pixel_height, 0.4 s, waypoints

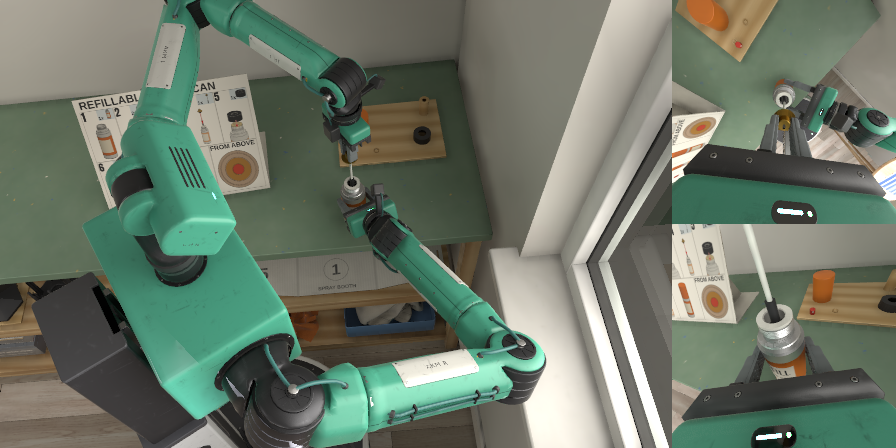R -56 1235 826, -40 42 81, 90 1 44, 57. L -58 1063 830, 0 100 0, 54 0 -84, 17. Base. Camera 1327, -7 85 52, 100 8 0

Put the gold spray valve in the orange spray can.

R353197092500500500490 L350170196500500499483 B500500499
